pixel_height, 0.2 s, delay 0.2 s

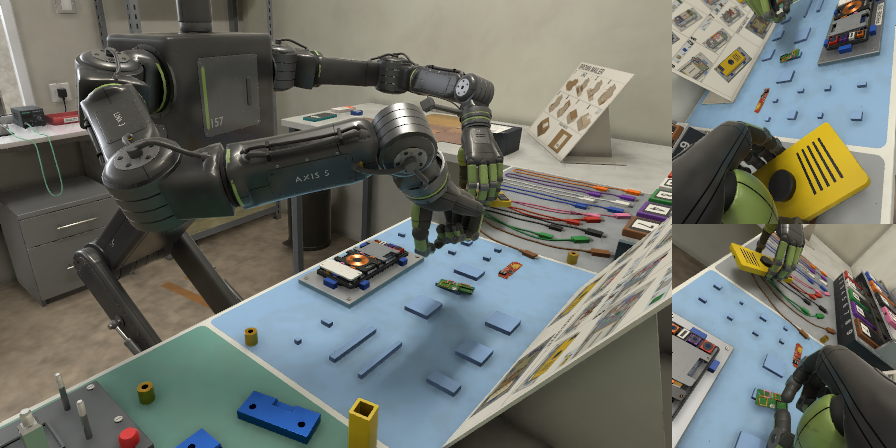R 148 313 613, 3 100 5, 74 -5 67, 0, tips 18 36 106, 19 58 108, 6 44 74, -10 40 66, -21 39 60. L 278 336 929, -3 100 0, -2 0 100, 67, tips 14 -8 125, 20 -90 125, 4 -91 125, -13 -91 122, -27 -85 109. Base. Camera 388, 0 40 92, 100 -1 0

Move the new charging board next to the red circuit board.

R457265048499473498499t500500500i499499500m500500500r500501500l501500500 L466193053500500500485t504439476i500537494m501521497r501510500l500500500 B500500500
